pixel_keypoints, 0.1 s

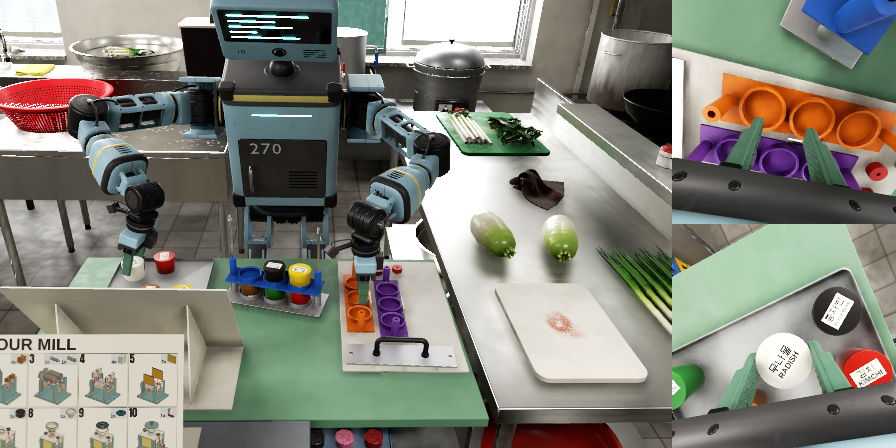R -525 104 1484, -31 81 50, 17 -46 87, 55. L 65 170 1420, -3 87 48, -3 -48 87, 46. Base. Camera 1733, 3 -88 -47

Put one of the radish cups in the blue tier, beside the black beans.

R322487501310555502319535498 L528539500 B500500500
